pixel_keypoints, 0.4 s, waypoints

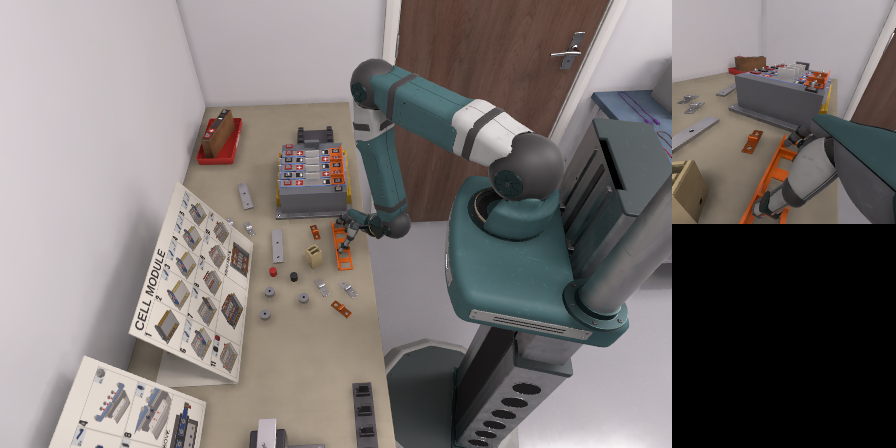R 11 36 1220, -56 60 57, -12 -74 67, 58, tips 15 -3 124, 15 97 126, 6 43 74. Base. Camera 936, -1 -67 -74

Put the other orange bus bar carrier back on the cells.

R526481503504532506501505501t500505500i500496500m500500500 B500500500
